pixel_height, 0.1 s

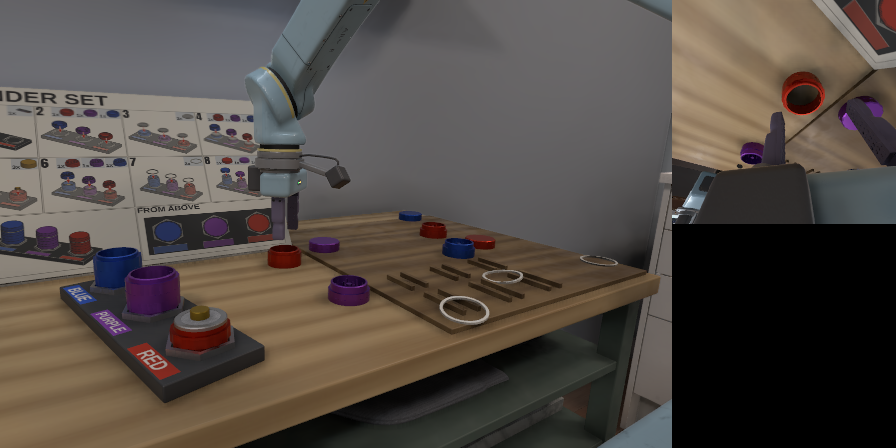R -79 148 626, 0 100 -1, 19 1 98, 62. Base. Camera 206, 1 21 98, 100 -2 0

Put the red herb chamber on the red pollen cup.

R278240043500500500501 B500500500
